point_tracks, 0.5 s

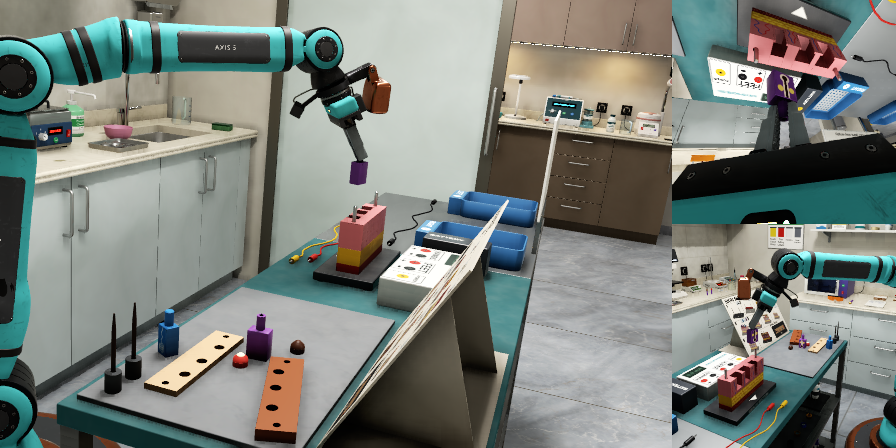R 50 -147 1424, 39 86 33, -21 -26 94, 12. Camera 480, 10 -96 -25
0: (336.6, 98.3, 1.385)
1: (360.9, 153.1, 1.409)
2: (357.1, 150.6, 1.439)

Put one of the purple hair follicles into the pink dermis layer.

0: (344.5, 127.7, 1.441)
1: (365.9, 177.7, 1.486)
2: (361.4, 175.8, 1.503)
